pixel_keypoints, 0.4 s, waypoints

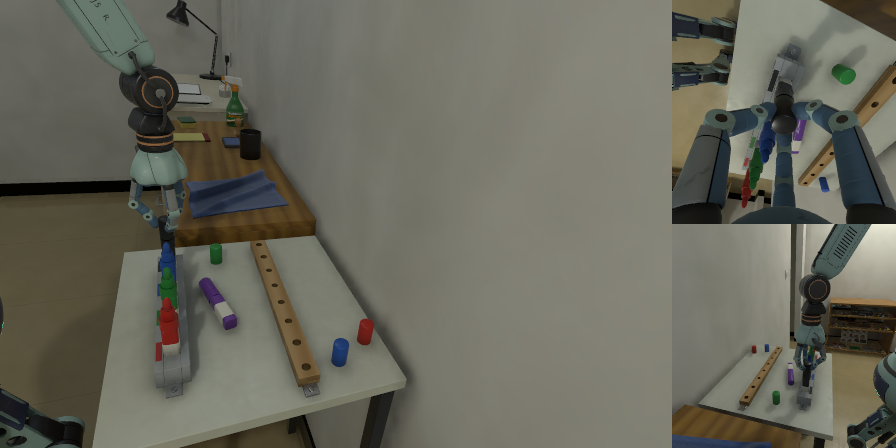R -334 -5 756, -10 88 47, 98 -1 22, 19, tips 0 -17 146, 15 9 146, -16 9 146. Base. Camera 519, 11 -88 -46

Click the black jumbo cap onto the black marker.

R323422511318507510342506511t500528482i463479467m537478468 B500500500
